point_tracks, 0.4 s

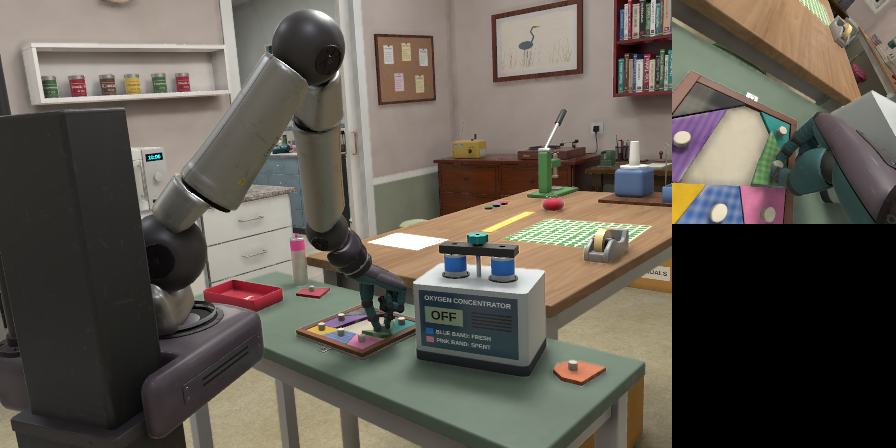R 92 193 1144, 7 98 19, 88 -15 45, 0, tips 16 35 125, 16 56 126, 7 44 68, -10 41 60, -22 40 55. Camera 451, -8 -98 -19
0: (378.2, 262.5, 1.121)
1: (377.6, 323.0, 1.139)
2: (386.2, 320.7, 1.148)
3: (0.016, 0.035, 0.125)
4: (0.016, 0.056, 0.126)
5: (0.007, 0.044, 0.068)
6: (-0.010, 0.041, 0.060)
7: (-0.022, 0.040, 0.055)

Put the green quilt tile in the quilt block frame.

0: (378.7, 263.7, 1.120)
1: (378.0, 324.2, 1.138)
2: (386.6, 321.8, 1.148)
3: (0.016, 0.042, 0.123)
4: (0.017, 0.050, 0.124)
5: (0.007, 0.043, 0.068)
6: (-0.010, 0.042, 0.060)
7: (-0.021, 0.040, 0.054)
